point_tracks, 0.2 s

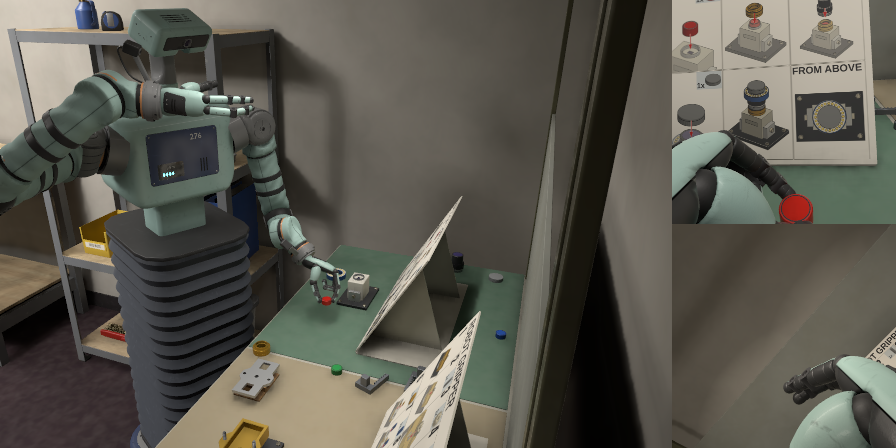R -183 -226 923, 69 -32 65, 71 46 -53, 81, tips 13 -10 103, 18 89 104, 3 90 105. L -23 184 1321, 5 96 -28, -100 3 -7, 10, tips 13 -23 104, 13 -55 105, 5 -37 56. Base. Camera 1589, 0 -92 -38
0: (166.7, 104.4, 0.846)
1: (211.9, 83.1, 0.950)
2: (247.1, 102.5, 0.897)
3: (0.013, -0.010, 0.103)
4: (0.018, 0.089, 0.104)
5: (0.003, 0.090, 0.105)
10: (323.6, 250.2, 1.354)
11: (319.6, 297.7, 1.319)
12: (331.6, 297.2, 1.322)
13: (0.013, -0.023, 0.104)
14: (0.013, -0.055, 0.105)
15: (0.005, -0.037, 0.056)
base: (0.000, 0.000, 0.000)

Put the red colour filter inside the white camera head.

0: (166.9, 104.2, 0.846)
1: (212.1, 83.0, 0.951)
2: (247.2, 102.4, 0.897)
10: (330.8, 237.0, 1.387)
11: (330.9, 283.0, 1.352)
12: (338.7, 282.4, 1.355)
13: (0.014, -0.033, 0.102)
14: (0.014, -0.045, 0.102)
15: (0.005, -0.037, 0.055)
